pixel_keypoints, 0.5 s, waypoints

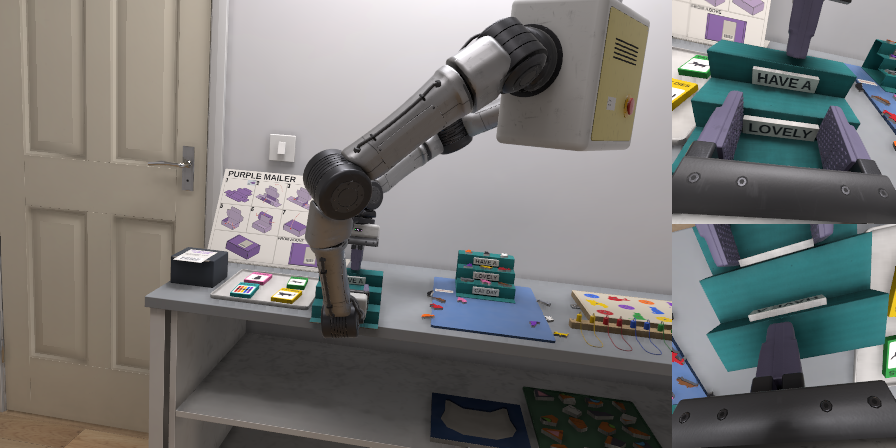R 49 101 1493, -11 99 -1, -98 -11 16, 0. L 29 159 1423, 12 -23 97, 99 9 -10, 70. Base. Camera 1250, 7 -98 -19

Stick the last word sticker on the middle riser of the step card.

R525479498525552497514551498 L506628501535602500488596501 B500500500
